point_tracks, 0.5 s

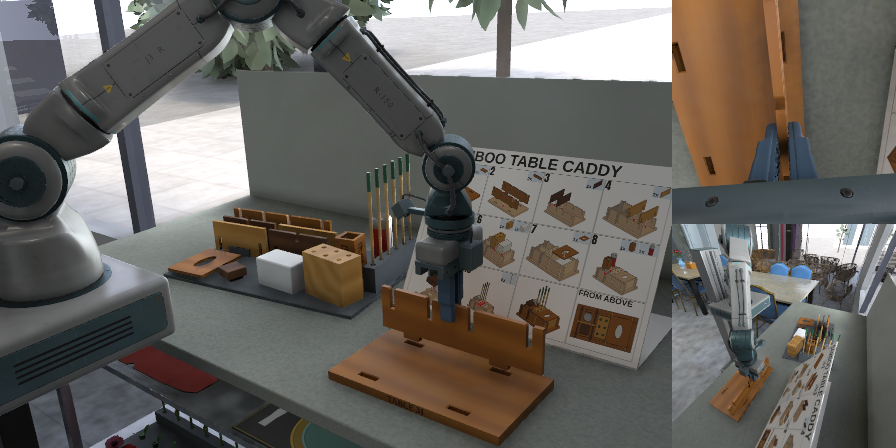R 169 128 1018, 7 95 31, 65 -27 71, 7. Base. Camera 1345, -7 -95 -32
0: (448.8, 233.1, 0.981)
1: (445.1, 313.5, 1.008)
2: (454.9, 306.7, 1.027)
base: (0.000, 0.000, 0.000)

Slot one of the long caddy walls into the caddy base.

0: (450.4, 245.6, 0.988)
1: (446.9, 325.0, 1.015)
2: (456.2, 318.4, 1.034)
